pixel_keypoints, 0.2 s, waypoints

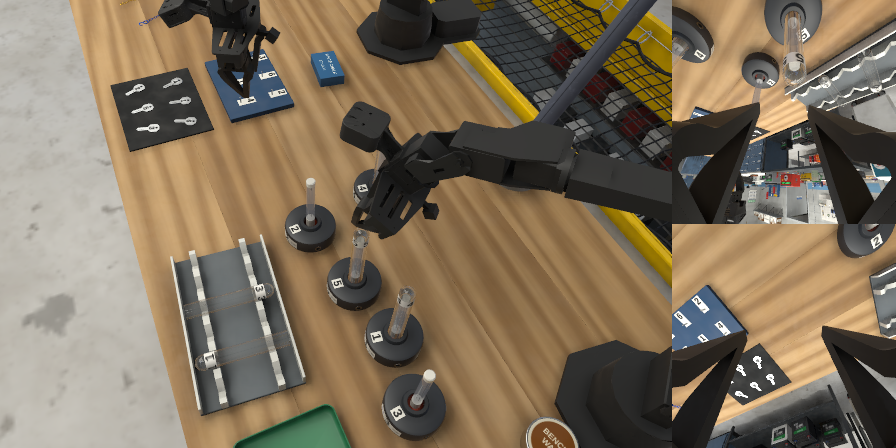R -147 -241 880, -1 59 81, -10 80 -59, 66. L 38 -21 732, -50 30 81, -45 71 -54, 42. Camera 782, 4 -58 -81

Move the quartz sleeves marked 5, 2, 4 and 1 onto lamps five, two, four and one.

R401184500416258500406307500 L580392515518464518538421515
